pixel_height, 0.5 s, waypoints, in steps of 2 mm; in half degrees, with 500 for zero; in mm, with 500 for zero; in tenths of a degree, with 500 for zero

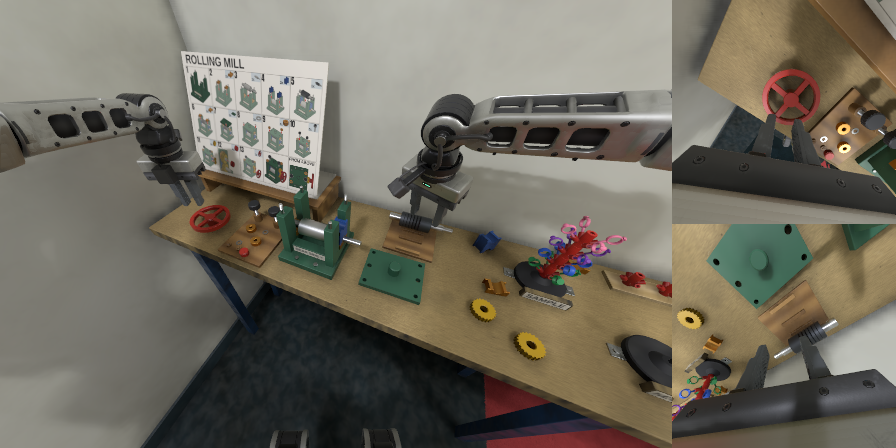R 196 324 365, 17 97 16, -67 0 74, 44. L -363 351 449, 1 100 0, 100 -1 1, 24. Base. Camera 1292, 0 70 72, 100 0 0

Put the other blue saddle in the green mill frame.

R495227456501547497500 L192199471 B500500500
